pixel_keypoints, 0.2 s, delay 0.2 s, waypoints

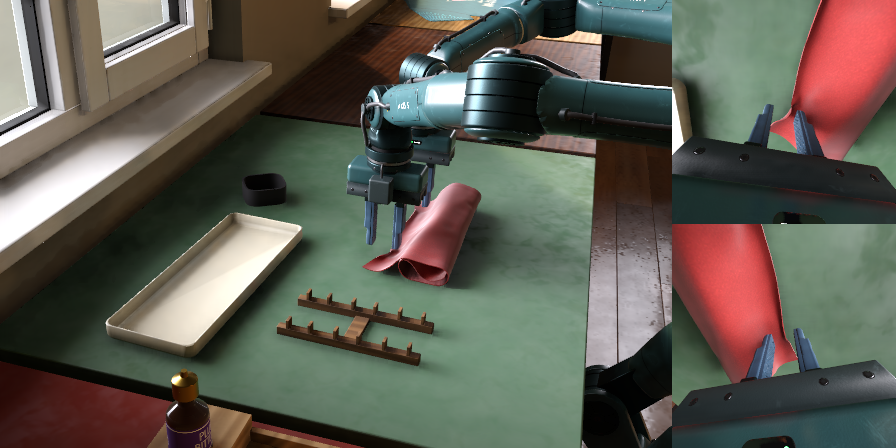R 132 -45 1314, -2 89 46, -95 -17 28, 27. L 73 21 1196, -2 89 46, 94 17 -28, 29. Base. Camera 1380, 2 -89 -46

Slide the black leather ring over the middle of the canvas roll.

R571324494591432493536419496 L538373494557489491512477497 B499500500
